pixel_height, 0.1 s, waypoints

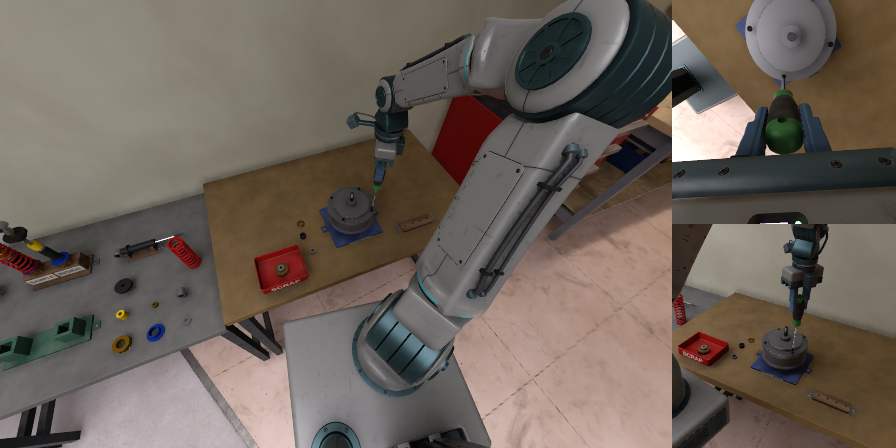R 120 519 533, -3 100 0, 14 0 99, 31. Base. Head -12 55. Camera 797, 0 82 57, 100 0 0

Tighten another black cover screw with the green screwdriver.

R378171278501418500491 B500500500 E500500
